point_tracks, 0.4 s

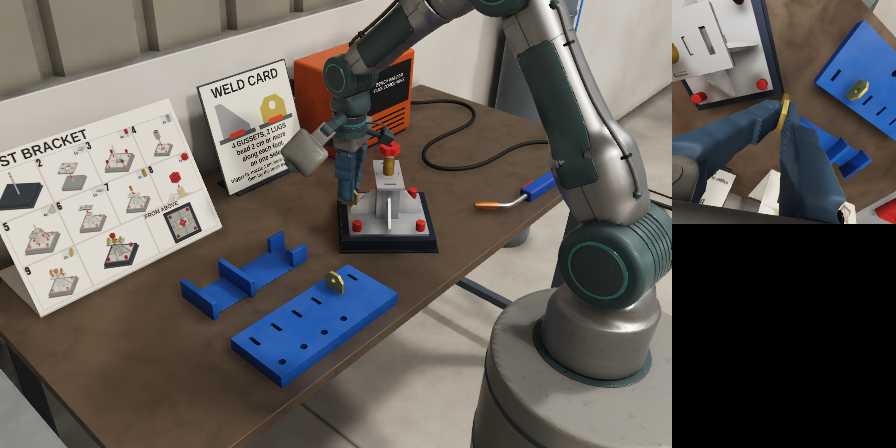R 22 -62 1307, -2 83 55, -45 49 -75, 5. Base. Camera 1640, 1 -83 -55
0: (347.7, 137.2, 1.241)
1: (348.9, 188.9, 1.317)
2: (343.3, 194.6, 1.298)
base: (0.000, 0.000, 0.000)

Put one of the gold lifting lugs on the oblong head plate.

0: (360.7, 105.8, 1.309)
1: (359.6, 156.7, 1.384)
2: (357.9, 161.2, 1.368)
